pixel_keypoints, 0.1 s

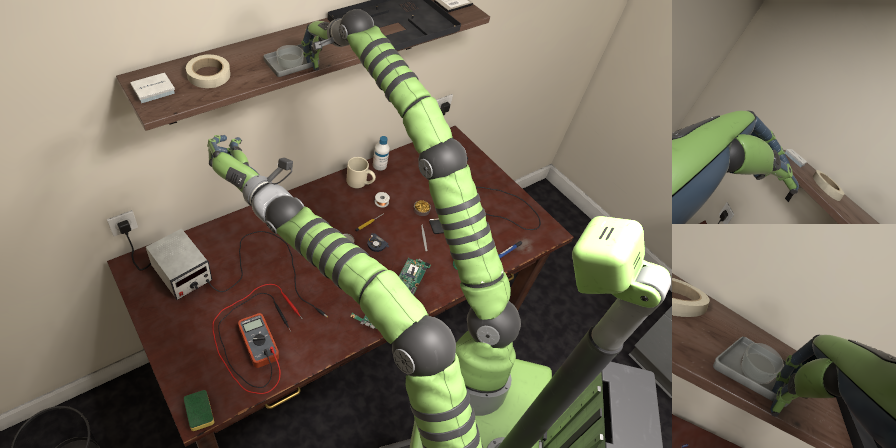R -59 -438 1549, -19 44 88, -48 -82 31, 6, tips 15 29 146, 23 51 144, 6 51 144. L -229 -181 1259, -16 -59 79, 92 20 34, 4, tips 16 -28 146, 15 -59 144, 5 -34 83. Camera 2363, 5 -64 -77

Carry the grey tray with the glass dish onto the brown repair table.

R485208501479261501476254500t500505500i500494500m500495500 L397417500400377499391374501t499504499i499500500m500500500
